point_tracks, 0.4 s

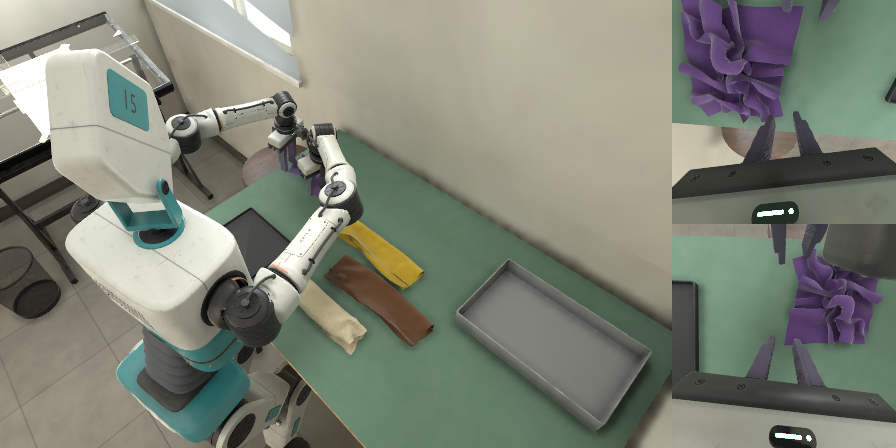R -64 -116 1396, -12 49 87, 81 -46 37, 34. L -164 -208 1484, -5 56 83, -55 68 -49, 34. Base. Camera 1025, -7 -65 -76
0: (318.2, 164.8, 1.292)
1: (308.3, 190.8, 1.386)
2: (321.9, 183.7, 1.405)
10: (285.6, 137.5, 1.384)
11: (282.6, 167.5, 1.471)
12: (291.9, 158.0, 1.497)
base: (0.000, 0.000, 0.000)

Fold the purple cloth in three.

0: (318.1, 164.5, 1.294)
1: (308.3, 190.2, 1.389)
2: (321.9, 183.1, 1.408)
10: (286.2, 137.5, 1.386)
11: (283.3, 167.1, 1.474)
12: (292.6, 157.5, 1.500)
